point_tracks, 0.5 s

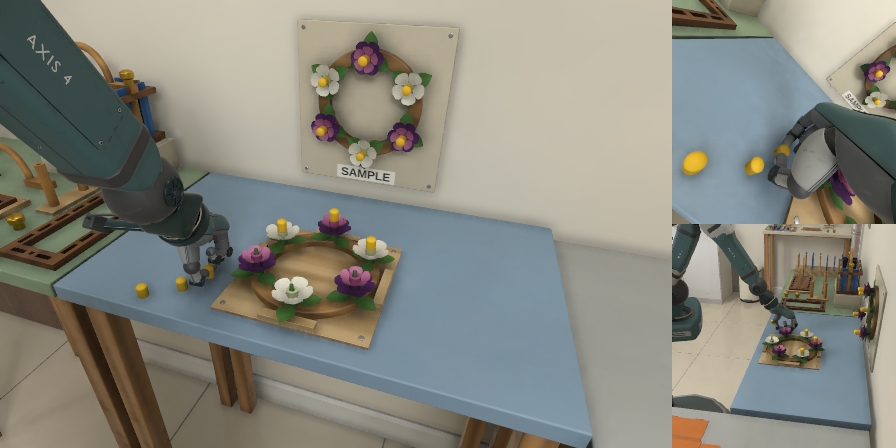R -190 79 640, -2 85 53, 25 -51 83, 4, tips 18 33 106, 18 60 108, 7 44 70. Base. Camera 407, 2 -85 -52
0: (198.5, 206.0, 0.576)
1: (206.7, 279.3, 0.630)
2: (214.4, 269.8, 0.649)
3: (0.018, 0.033, 0.106)
4: (0.018, 0.060, 0.108)
5: (0.007, 0.044, 0.070)
base: (0.000, 0.000, 0.000)

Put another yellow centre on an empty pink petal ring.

0: (201.8, 191.7, 0.563)
1: (210.4, 267.1, 0.618)
2: (217.1, 259.3, 0.634)
3: (0.018, 0.035, 0.105)
4: (0.019, 0.056, 0.107)
5: (0.007, 0.044, 0.064)
